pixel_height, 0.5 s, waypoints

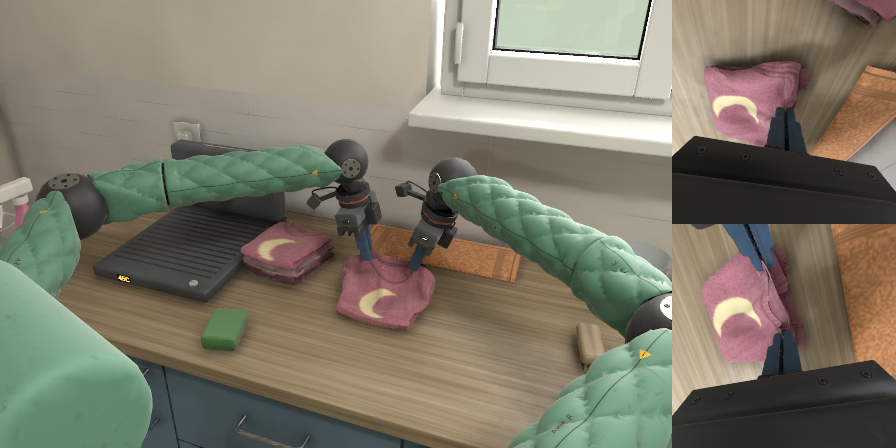R 147 661 1066, -27 94 20, 44 -7 90, 2. L 51 662 1110, 20 98 -2, 41 -7 91, 2. Camera 744, -1 47 88, 100 2 0

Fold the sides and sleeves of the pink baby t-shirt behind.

R408254127502500498498 L358243125504501497498
